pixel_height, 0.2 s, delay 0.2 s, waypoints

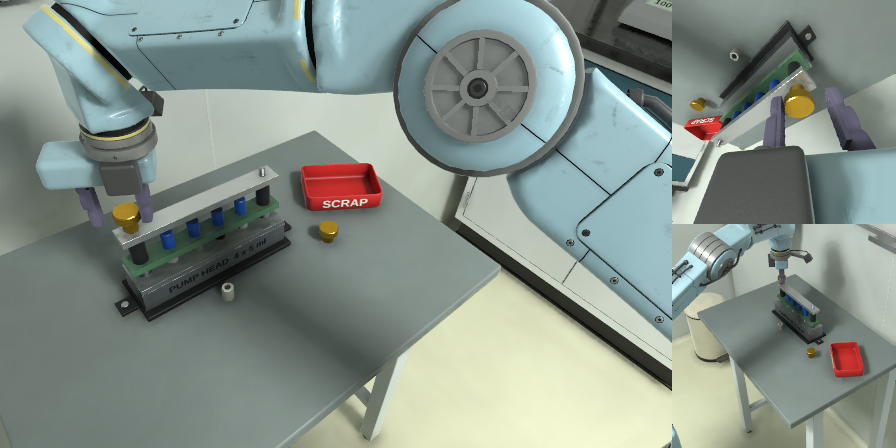R -191 376 392, 0 100 0, -98 0 -21, 41. Camera 527, 6 69 72, 100 -8 0

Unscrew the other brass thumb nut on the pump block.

R142212151500522500500
